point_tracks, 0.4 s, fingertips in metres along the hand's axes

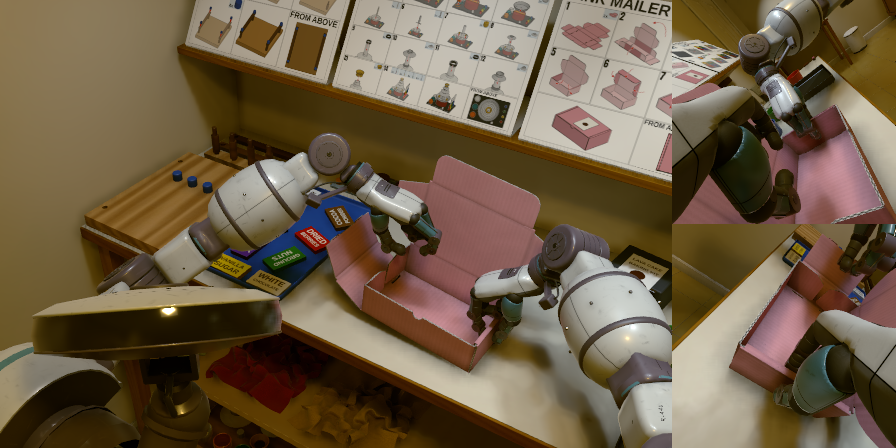R 296 206 1427, 2 83 56, -82 -31 49, 0, tips 21 50 153, 24 78 154, 9 55 81. L 152 57 1457, 35 80 48, -82 2 57, 17, tips 24 -32 133, 25 -84 135, 9 -54 92. Base. Camera 1852, 0 -82 -57
0: (498.5, 282.6, 1.359)
1: (497.2, 334.4, 1.422)
2: (487.5, 330.4, 1.432)
3 thumb: (0.021, 0.050, 0.153)
4 index: (0.024, 0.078, 0.154)
5 middle: (0.009, 0.055, 0.081)
10: (394.3, 201.8, 1.399)
11: (405.6, 252.6, 1.468)
12: (422.5, 252.6, 1.447)
13 thumb: (0.024, -0.032, 0.133)
14 index: (0.025, -0.084, 0.135)
15 middle: (0.009, -0.054, 0.092)
base: (0.000, 0.000, 0.000)

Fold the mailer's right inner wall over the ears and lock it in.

0: (495.2, 282.2, 1.363)
1: (496.5, 334.7, 1.423)
2: (486.5, 330.9, 1.434)
3 thumb: (0.021, 0.055, 0.152)
4 index: (0.023, 0.076, 0.153)
5 middle: (0.009, 0.055, 0.083)
10: (394.4, 202.0, 1.400)
11: (405.6, 252.7, 1.469)
12: (422.6, 252.8, 1.448)
